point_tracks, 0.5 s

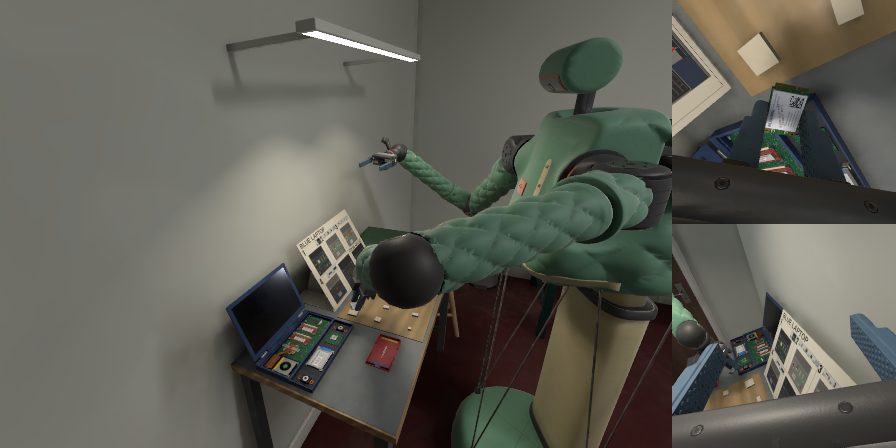R 159 -261 1380, -72 43 -55, -68 -26 68, 110. L 73 282 1086, -25 84 49, 29 54 -79, 29. Base. Camera 771, -6 -92 -38
0: (386.7, 157.2, 1.446)
1: (381.5, 167.4, 1.336)
2: (359.6, 163.5, 1.424)
10: (365.3, 277.0, 1.027)
11: (357.8, 307.6, 1.066)
12: (353.1, 297.3, 1.105)
base: (0.000, 0.000, 0.000)

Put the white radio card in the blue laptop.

0: (386.7, 157.2, 1.446)
1: (381.4, 167.5, 1.336)
2: (359.6, 163.6, 1.425)
10: (338.9, 278.9, 1.029)
11: (332.7, 307.4, 1.077)
12: (333.6, 298.7, 1.112)
